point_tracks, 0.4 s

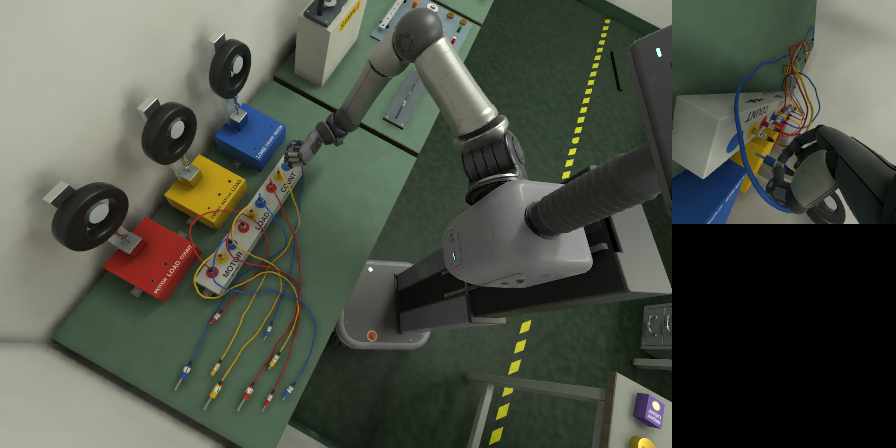R -145 -191 897, -94 -1 35, -17 89 -42, 1, tips 15 29 90, 16 46 92, 5 38 54, -9 35 48. Base. Camera 891, 17 -35 -92
0: (322.8, 151.4, 0.855)
1: (283.8, 151.5, 0.901)
2: (282.1, 157.4, 0.893)
3: (0.015, 0.029, 0.090)
4: (0.016, 0.046, 0.092)
5: (0.005, 0.038, 0.054)
6: (-0.009, 0.035, 0.048)
base: (0.000, 0.000, 0.000)

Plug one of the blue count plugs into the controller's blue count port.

0: (321.7, 155.8, 0.875)
1: (283.8, 155.9, 0.922)
2: (282.2, 161.6, 0.914)
3: (0.015, 0.033, 0.088)
4: (0.017, 0.041, 0.090)
